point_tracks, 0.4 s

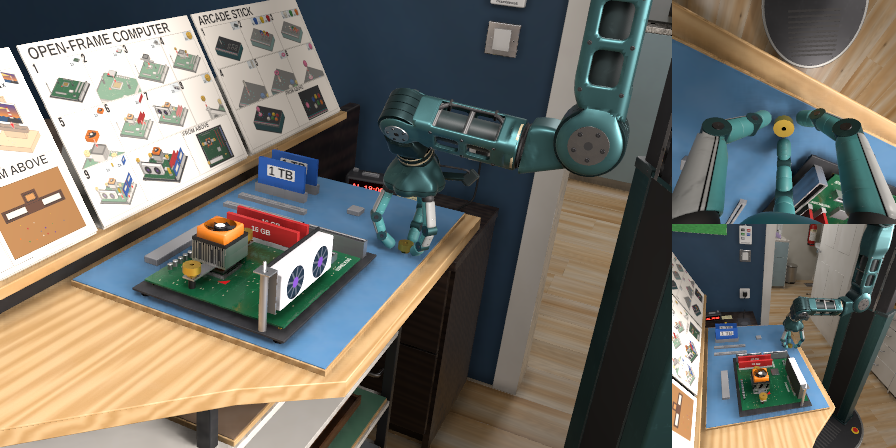R 118 28 1246, -8 91 41, -49 32 -81, 36, tips 0 -26 152, 22 13 153, -23 13 152. Base. Camera 563, 7 -91 -41
0: (414.1, 172.6, 1.197)
1: (412.3, 234.1, 1.268)
2: (398.6, 245.5, 1.223)
3: (0.000, -0.026, 0.152)
4: (0.022, 0.013, 0.153)
5: (-0.023, 0.013, 0.152)
base: (0.000, 0.000, 0.000)

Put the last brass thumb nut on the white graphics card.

0: (414.2, 173.1, 1.197)
1: (411.5, 235.3, 1.266)
2: (399.7, 245.2, 1.226)
3: (0.000, -0.021, 0.152)
4: (0.017, 0.010, 0.153)
5: (-0.020, 0.011, 0.153)
